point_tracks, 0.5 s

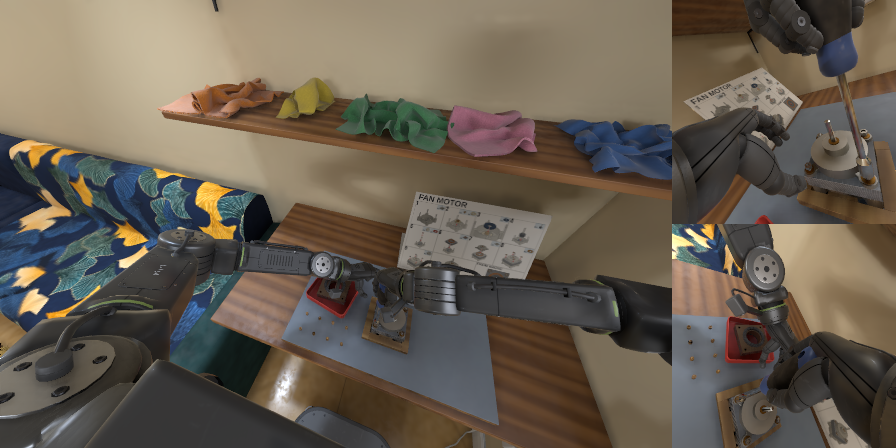R 114 177 538, -1 74 67, -33 -63 70, 21, tips 13 21 104, 21 55 106, 6 56 105, -9 36 47, -18 35 43. L 114 197 669, 42 76 50, -87 49 -1, 49, tips 13 -8 104, 20 -70 106, 5 -70 105, -8 -34 55, -18 -33 50. Base. Camera 753, 0 -70 -71
0: (391.2, 266.0, 0.457)
1: (386.7, 304.4, 0.523)
2: (378.4, 289.5, 0.552)
3: (0.013, 0.021, 0.104)
4: (0.021, 0.055, 0.106)
5: (0.006, 0.056, 0.105)
6: (-0.009, 0.036, 0.047)
7: (-0.018, 0.035, 0.043)
10: (358.2, 261.9, 0.609)
11: (363.0, 294.5, 0.669)
12: (383.0, 283.1, 0.670)
13: (0.013, -0.008, 0.104)
14: (0.020, -0.070, 0.106)
15: (0.005, -0.070, 0.105)
16: (-0.008, -0.034, 0.055)
17: (-0.018, -0.033, 0.050)
base: (0.000, 0.000, 0.000)

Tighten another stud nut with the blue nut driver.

0: (392.6, 264.8, 0.454)
1: (383.8, 299.9, 0.527)
2: (381.1, 289.9, 0.545)
3: (0.014, 0.031, 0.102)
4: (0.019, 0.046, 0.104)
5: (0.006, 0.051, 0.104)
6: (-0.008, 0.036, 0.047)
10: (358.0, 261.8, 0.610)
11: (362.7, 294.4, 0.669)
12: (382.9, 282.9, 0.670)
13: (0.013, -0.009, 0.105)
